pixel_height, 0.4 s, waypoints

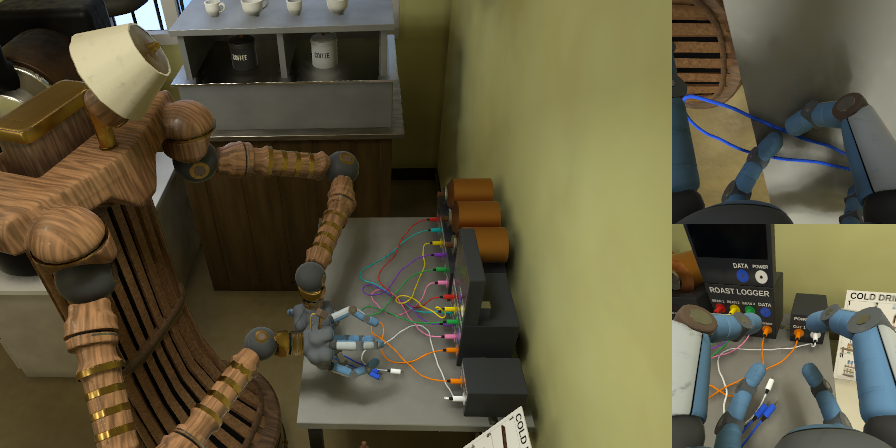R 42 1131 883, 98 18 12, -4 69 -72, 76, tips 0 -48 179, 48 0 179, 0 48 179, -48 0 179. L -116 1329 1040, 0 100 0, 79 0 61, 12, tips 0 16 161, 142 0 161, 0 -16 161, -146 0 158. Base. Camera 1328, -3 64 77, 100 5 0

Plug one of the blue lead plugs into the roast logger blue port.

R371341198500500500501t500500500i500500500m500500500r499500500 L316342000500500500492t500495502i503500497m500505502r500500500 B500500500
